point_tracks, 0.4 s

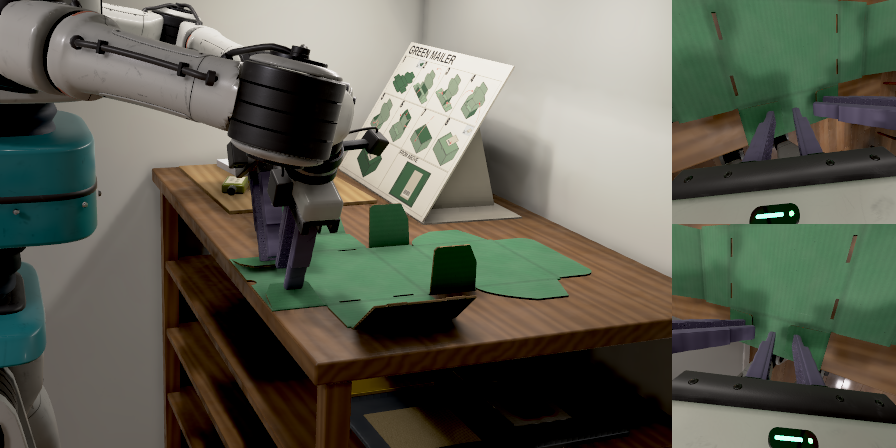R -61 60 1235, -18 76 63, 31 65 -70, 29. L -90 37 1312, 12 98 -13, 33 -16 -93, 30. Base. Camera 430, 3 -96 -27
0: (303.3, 198.0, 1.160)
1: (284.0, 256.1, 1.252)
2: (294.2, 281.7, 1.218)
10: (261.3, 165.8, 1.327)
11: (275.5, 247.2, 1.288)
12: (265.8, 252.0, 1.335)
base: (0.000, 0.000, 0.000)

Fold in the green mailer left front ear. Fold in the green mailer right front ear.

0: (309.8, 171.9, 1.130)
1: (289.3, 234.1, 1.224)
2: (304.1, 266.1, 1.175)
10: (257.4, 136.4, 1.336)
11: (271.5, 217.7, 1.297)
12: (258.8, 222.3, 1.359)
